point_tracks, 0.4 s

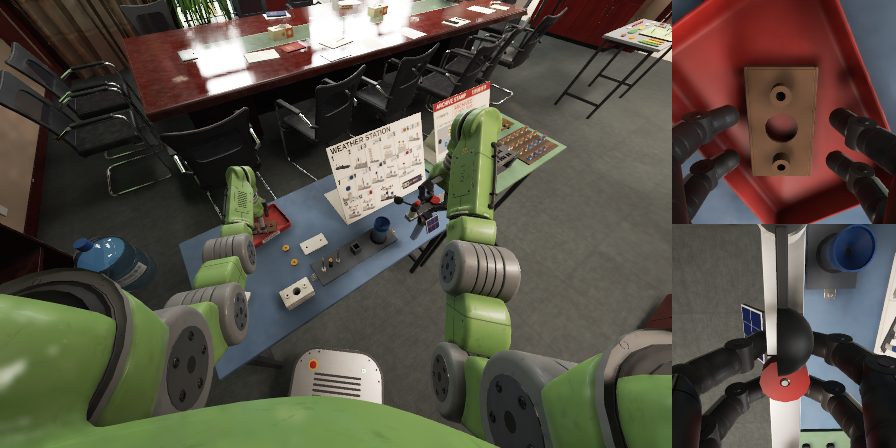R 299 -64 689, 0 56 83, -55 -69 47, 16, tips 19 -15 145, 18 17 145, -18 17 145, -18 -16 145. L -308 -4 931, 0 56 83, -15 -82 56, 63, tips 18 40 146, 18 -40 146, -18 -42 146, -18 42 147. Base. Camera 807, 0 -56 -83
0: (448.5, 173.2, 0.590)
1: (436.6, 206.2, 0.681)
2: (427.7, 198.6, 0.698)
3: (0.019, -0.015, 0.145)
4: (0.018, 0.017, 0.145)
5: (-0.018, 0.017, 0.145)
6: (-0.018, -0.016, 0.145)
10: (252.1, 203.7, 0.832)
11: (261.3, 214.0, 0.954)
12: (260.6, 230.4, 0.908)
13: (0.018, 0.040, 0.146)
14: (0.018, -0.040, 0.146)
15: (-0.018, -0.042, 0.146)
16: (-0.018, 0.042, 0.147)
base: (0.000, 0.000, 0.000)

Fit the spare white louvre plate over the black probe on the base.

0: (448.9, 173.0, 0.588)
1: (435.1, 204.6, 0.682)
2: (429.8, 200.0, 0.693)
3: (0.019, 0.023, 0.119)
4: (0.017, -0.036, 0.099)
5: (-0.019, -0.035, 0.103)
6: (-0.019, 0.035, 0.102)
10: (249.5, 198.7, 0.807)
11: (259.3, 210.0, 0.930)
12: (258.4, 226.6, 0.883)
15: (-0.018, -0.041, 0.146)
16: (-0.018, 0.040, 0.147)
